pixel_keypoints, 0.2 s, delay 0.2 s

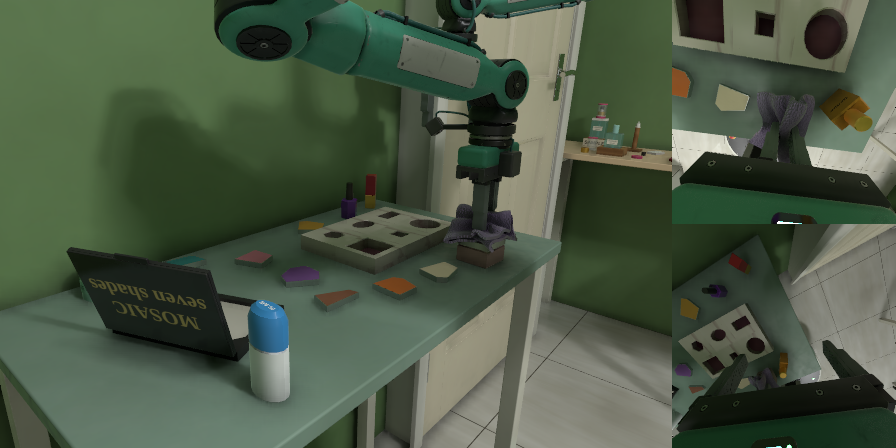R 220 -200 942, -1 95 31, 85 -15 50, 110. L 235 -6 786, 1 96 30, 69 -22 69, 15. Camera 304, 1 -95 -31

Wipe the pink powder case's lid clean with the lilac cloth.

R619244500 L652390504649499500641504507
